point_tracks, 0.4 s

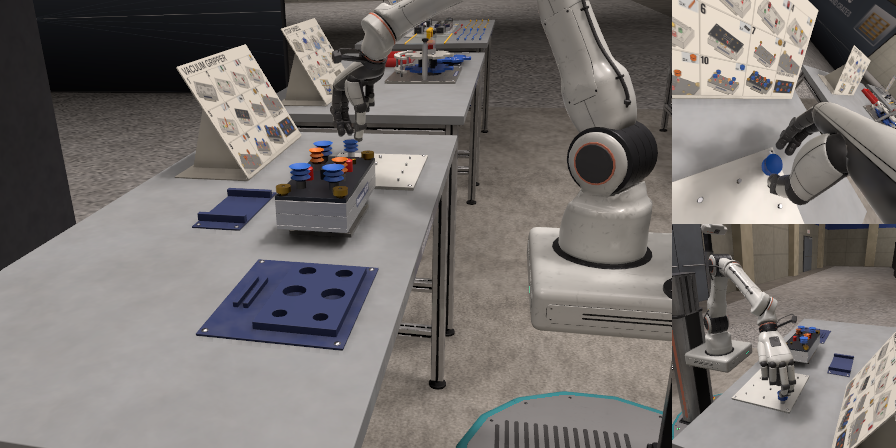R 39 -234 1679, 4 93 37, -44 -32 84, 46, tips 21 33 177, 34 100 178, 9 100 178, -14 57 94, -30 55 84. Base. Camera 468, -4 -93 -37
0: (349.0, 81.5, 1.635)
1: (356.8, 132.2, 1.652)
2: (344.7, 127.0, 1.707)
3: (0.021, 0.033, 0.177)
4: (0.034, 0.100, 0.178)
5: (0.009, 0.100, 0.178)
6: (-0.014, 0.057, 0.094)
7: (-0.030, 0.055, 0.084)
base: (0.000, 0.000, 0.000)

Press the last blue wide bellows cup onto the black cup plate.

0: (348.4, 89.5, 1.640)
1: (356.2, 140.0, 1.657)
2: (344.2, 134.6, 1.713)
3: (0.021, 0.032, 0.177)
6: (-0.014, 0.057, 0.093)
